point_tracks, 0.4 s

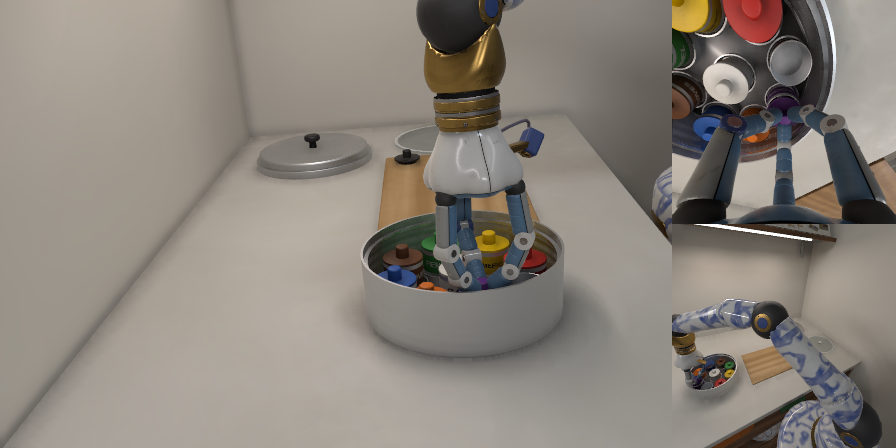R 141 52 697, 13 95 27, 15 25 -96, 8, tips 0 -11 146, 11 6 147, -10 6 147. Base. Camera 388, -10 -92 -37
0: (469.9, 155.5, 0.664)
1: (474.7, 271.6, 0.710)
2: (484.7, 281.0, 0.684)
3: (0.000, -0.011, 0.146)
4: (0.011, 0.006, 0.147)
5: (-0.010, 0.006, 0.147)
base: (0.000, 0.000, 0.000)

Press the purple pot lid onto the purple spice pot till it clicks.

0: (471.0, 175.1, 0.671)
1: (476.9, 290.4, 0.713)
2: (483.9, 297.4, 0.694)
3: (0.000, 0.004, 0.138)
4: (-0.010, -0.006, 0.133)
5: (0.010, -0.004, 0.134)
